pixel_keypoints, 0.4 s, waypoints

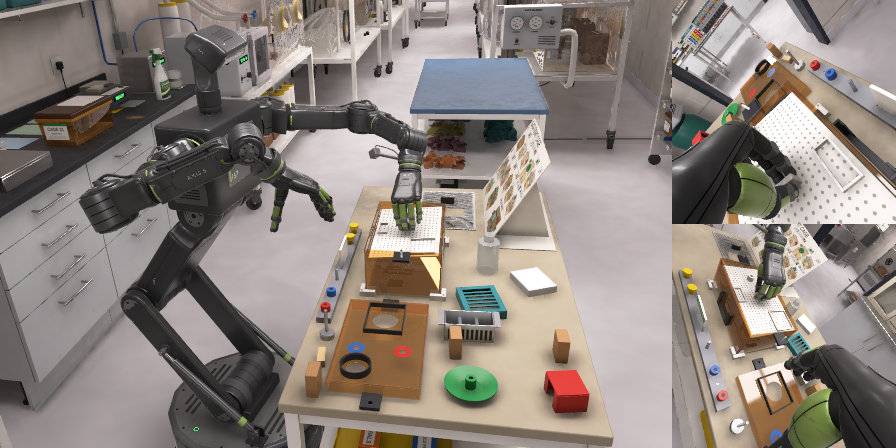R -77 -8 1297, 4 90 44, 88 -24 41, 96, tips 15 -12 123, 21 106 124, 4 106 125, -13 107 122, -28 104 102. L 179 -1 1616, 12 91 40, 31 -42 85, 3, tips 15 -38 125, 20 -56 126, 4 -55 125, -13 -52 122, -28 -52 109. Base. Camera 1665, -5 -90 -44

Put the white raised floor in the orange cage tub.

R459414500t500500500i500500500r500500500l500500500 L567457510568517508566520512t498479492i499514494m501505497r501503499l500499500 B500500500
